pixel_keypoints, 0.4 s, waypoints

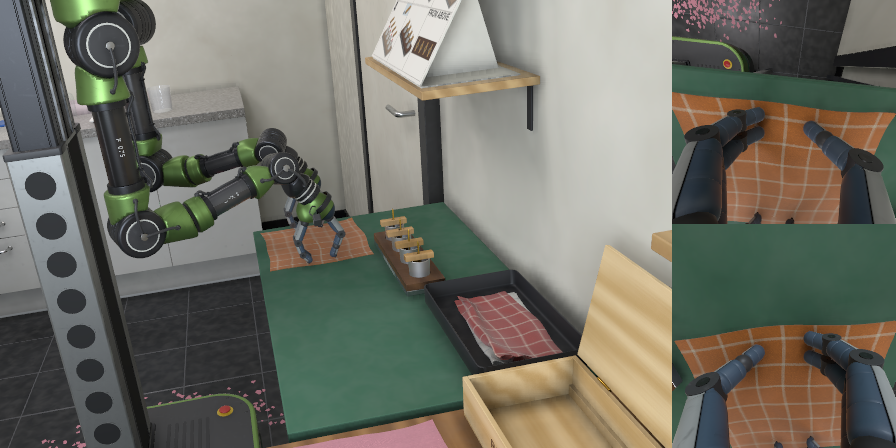R -37 70 1673, 10 92 37, -98 16 -13, 43, tips 0 -30 146, 12 30 147, -12 29 147. L -73 -1 1862, 10 92 37, 98 -16 13, 42, tips 0 30 145, 12 -29 147, -12 -29 146. Base. Camera 695, -10 -92 -37

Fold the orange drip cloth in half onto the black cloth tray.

R478473500495540500473546500t500505500i500495500m500495500 L467436501481497500461502501t500495500i500504500m500504500 B500500500
